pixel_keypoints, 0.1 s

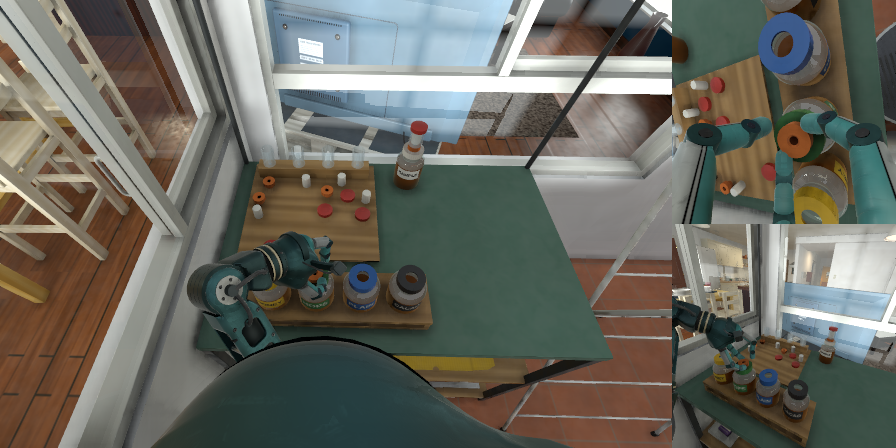R -38 89 651, 34 24 91, -63 78 3, 35, tips 0 -22 150, 24 14 152, -24 14 152. Base. Head -8 55. Camera 761, 0 -57 -82

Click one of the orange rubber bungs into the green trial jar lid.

R452551501491545500470583501t500490502i504502501m496502501 B500500500 E501500
